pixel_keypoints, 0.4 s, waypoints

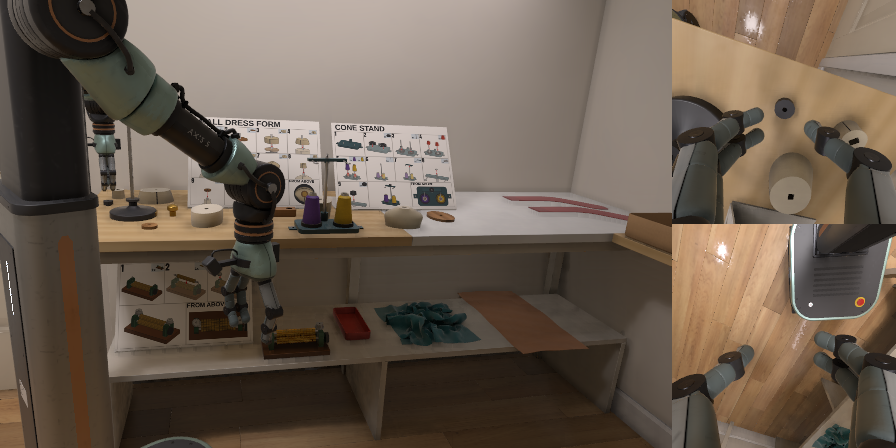R -135 164 812, -6 96 27, -68 -23 69, 59, tips 0 -39 145, 12 38 146, -12 38 146. L -680 -120 1488, -6 96 27, -47 -26 84, 40, tips 0 29 146, 12 -28 147, -12 -28 147. Base. Camera 1151, 6 -96 -27

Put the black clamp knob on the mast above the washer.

R417545500431664498402634502t500500500i500500500m500500500 L269378500266436496278441505t500500500i500500500m500500500 B500500500
